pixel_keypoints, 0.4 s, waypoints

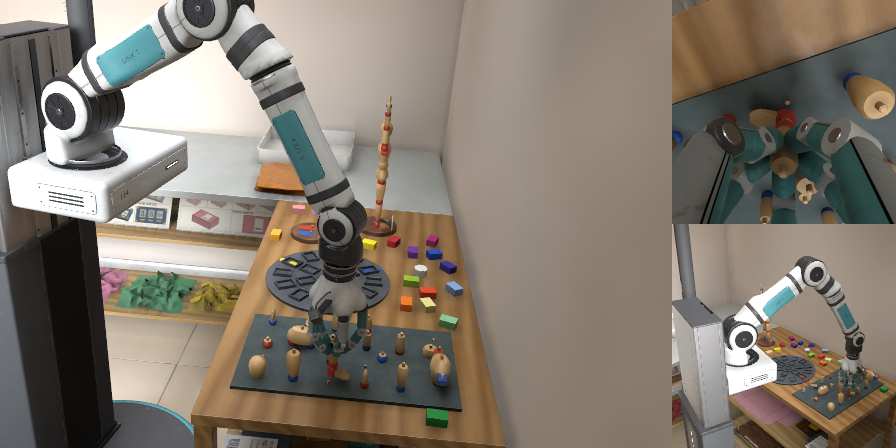R -2 225 1199, -5 91 41, -22 -42 88, 15, tips 0 -15 146, 14 -5 146, 9 13 146, -9 13 146, -15 -5 146. Base. Camera 790, 6 -91 -41

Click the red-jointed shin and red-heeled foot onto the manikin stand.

R495534487493625494492616484t500512493i484505490m489485489r510486490l517507489 B500500500
